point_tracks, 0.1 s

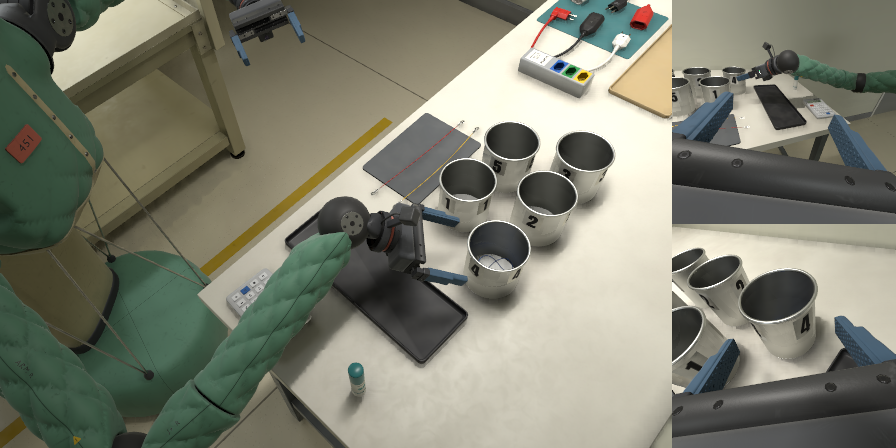R 208 45 958, 93 22 29, -2 82 -57, 110. L -127 -357 1106, 36 79 -50, -92 40 -3, 110. Camera 929, -9 -57 -82
0: (391.9, 233.7, 0.924)
1: (450.1, 218.3, 0.995)
2: (458.0, 281.3, 0.921)
10: (254.9, 10.8, 1.166)
11: (242.2, 58.6, 1.104)
12: (301.5, 33.7, 1.108)

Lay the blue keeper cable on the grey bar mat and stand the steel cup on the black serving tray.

0: (392.5, 233.6, 0.924)
1: (450.6, 218.1, 0.995)
2: (458.6, 281.1, 0.921)
10: (255.2, 10.8, 1.167)
11: (242.5, 58.6, 1.104)
12: (301.8, 33.6, 1.109)
